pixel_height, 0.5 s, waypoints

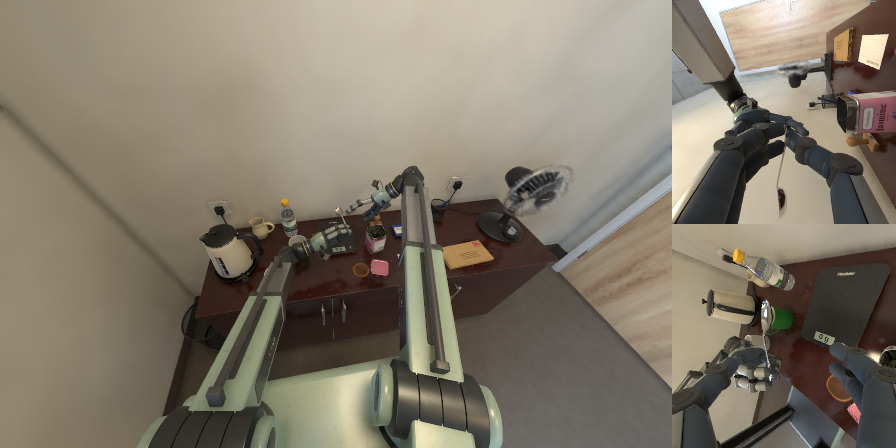R 87 623 641, -74 67 -7, 59 70 40, 100, tips 0 -59 146, 12 58 147, -12 58 146. L 44 655 578, 92 -17 36, 9 97 23, 0, tips 0 9 144, 12 -5 146, -12 -5 146. Camera 870, 0 73 68, 100 0 0

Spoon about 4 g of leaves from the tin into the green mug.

R375223188564527469501t500500500i500500500m500500500 L346230216500500500500t500477486i500518491m500520490
